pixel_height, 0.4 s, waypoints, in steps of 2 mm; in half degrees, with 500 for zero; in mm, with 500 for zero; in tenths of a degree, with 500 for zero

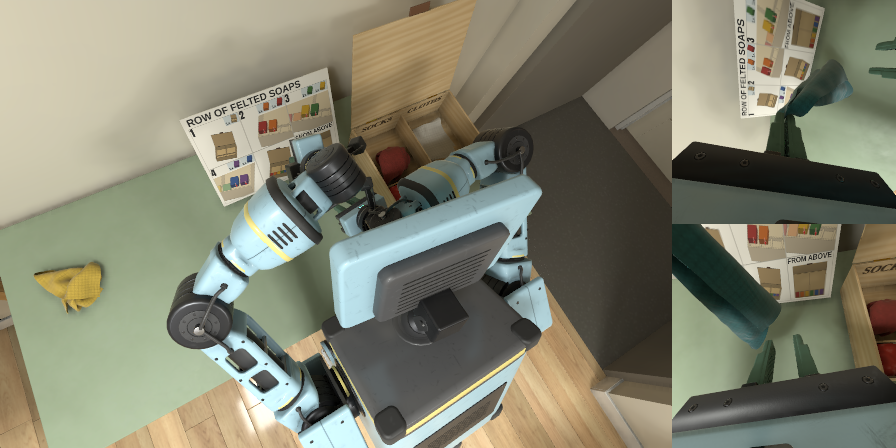R 99 811 312, -39 74 55, 81 -1 58, 26. L -16 647 335, -31 81 49, 29 58 -76, 2. Base. Camera 1868, 10 95 30, 99 -10 0

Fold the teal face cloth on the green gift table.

R336205530503502503500 L298160610501489495501 B500500500
